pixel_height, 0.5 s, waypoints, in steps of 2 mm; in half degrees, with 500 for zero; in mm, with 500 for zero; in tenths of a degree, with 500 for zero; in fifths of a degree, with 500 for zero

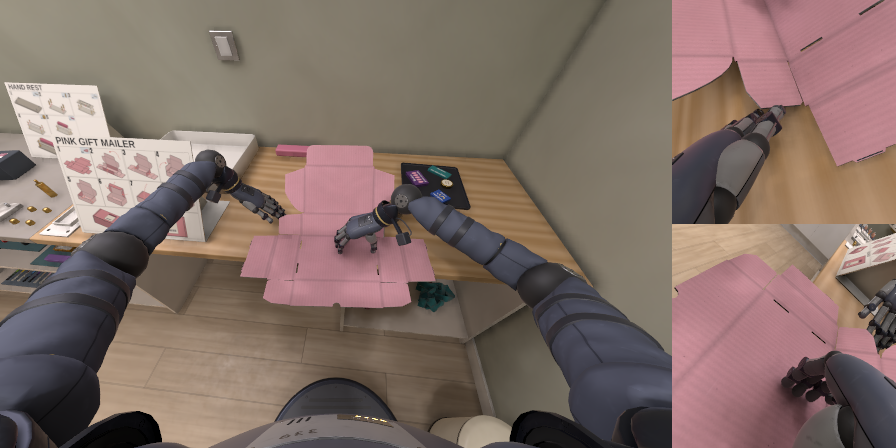R 63 559 392, -1 100 1, -100 -1 1, 83, tips 15 -3 125, 21 96 125, 5 94 125, -12 97 121, -28 97 106. L -280 556 509, -26 97 -4, -95 -26 -17, 31, tips 56 -104 74, 27 -146 94, 4 -153 102, -17 -145 97, -40 -123 85. Base. Head 0 49. Camera 1375, 0 75 66, 100 0 0

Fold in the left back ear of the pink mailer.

R356252400498502498501t500501500i500499500m497506501r500500500l500500500 L257220416500500500501i500501501m500499500r500501501l500500499 B500500500
